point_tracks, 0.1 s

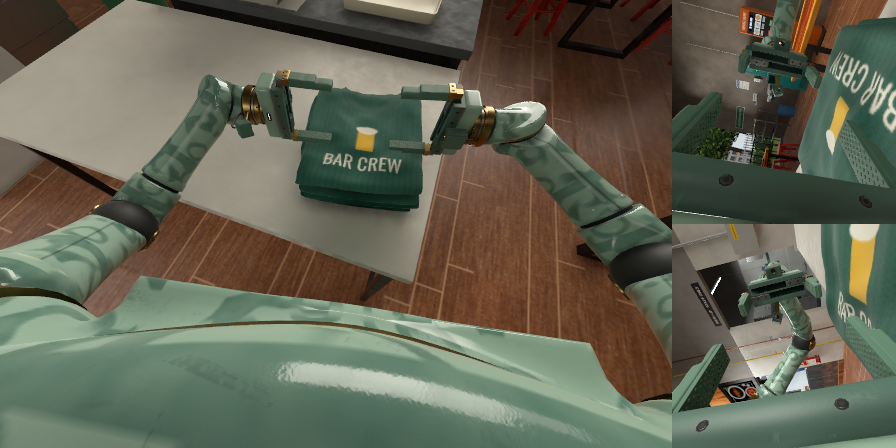R 125 -195 430, -99 -10 9, 4 41 91, 110. L -20 -215 440, 99 13 -2, -4 40 92, 110. Base. Head 8 66. Camera 486, 0 -41 -91
0: (465.1, 125.1, 0.419)
1: (408.5, 89.2, 0.371)
2: (393.3, 145.9, 0.490)
10: (264.6, 106.2, 0.442)
11: (325.0, 138.4, 0.499)
12: (324.5, 81.1, 0.380)
base: (0.000, 0.000, 0.000)
head: (0.141, 1.150)

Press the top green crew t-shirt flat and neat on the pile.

0: (464.7, 125.6, 0.421)
1: (408.2, 89.8, 0.373)
2: (393.2, 146.2, 0.491)
10: (264.7, 106.5, 0.443)
11: (325.0, 138.6, 0.500)
12: (324.5, 81.6, 0.381)
